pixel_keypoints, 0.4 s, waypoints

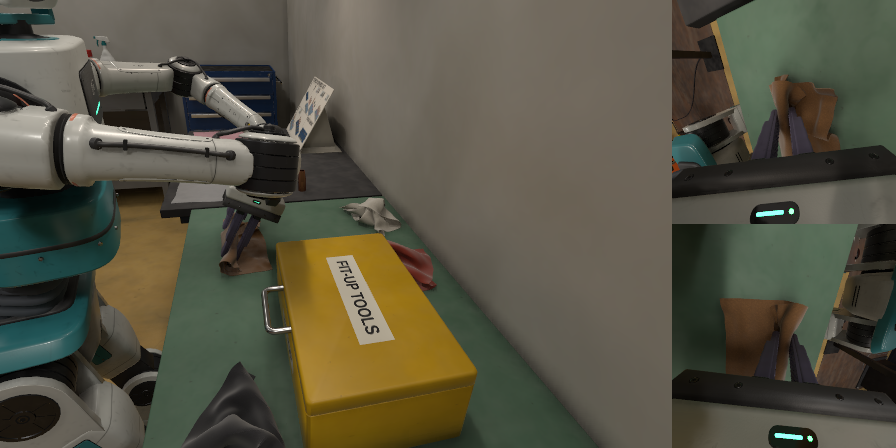R -246 67 909, -46 83 32, -86 -31 -41, 18. L -278 4 1030, -45 84 32, 86 30 40, 17. Base. Camera 511, 3 -89 -46

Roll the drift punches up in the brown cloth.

R425485514398544498388536500 L422449512399504497389496499 B500500500
